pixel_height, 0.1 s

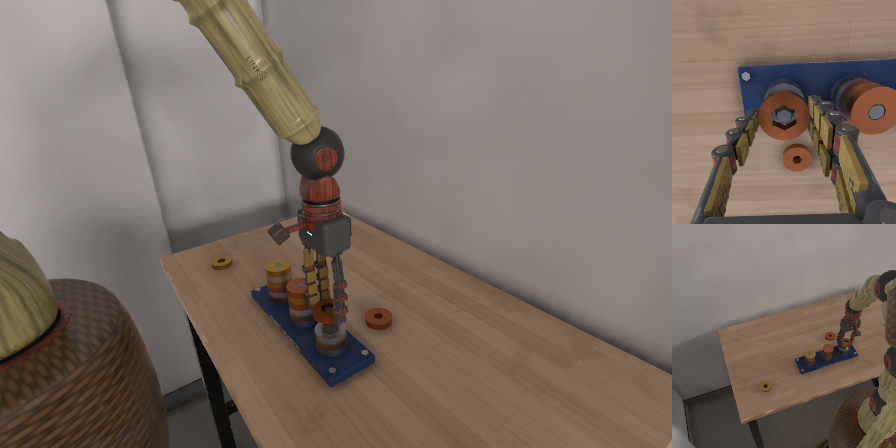R -38 419 586, -1 100 0, -56 0 83, 56. Base. Camera 533, -2 41 91, 100 6 0

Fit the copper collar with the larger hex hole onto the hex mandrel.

R329311097500500500484
